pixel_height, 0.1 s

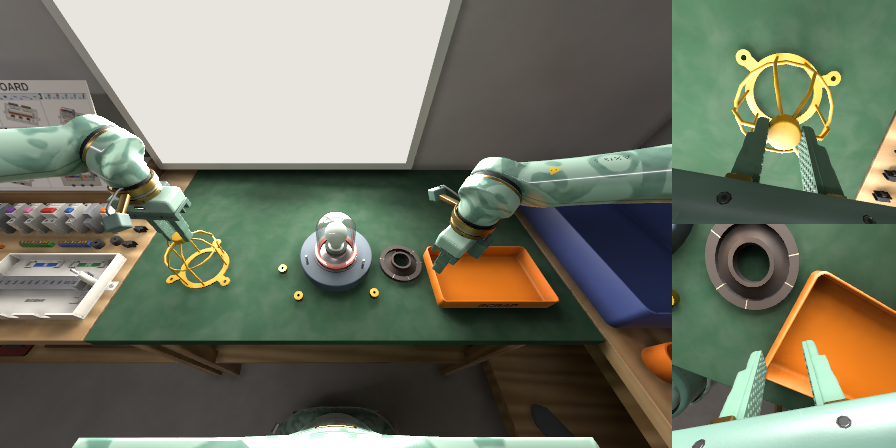R 238 425 263, 1 100 1, 76 -2 65, 35. L -348 387 307, 0 100 0, -100 0 5, 28. Base. Head 0 49. Camera 525, 0 75 66, 100 0 0

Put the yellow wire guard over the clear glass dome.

R443260101 L176232144500500500490 B500500500
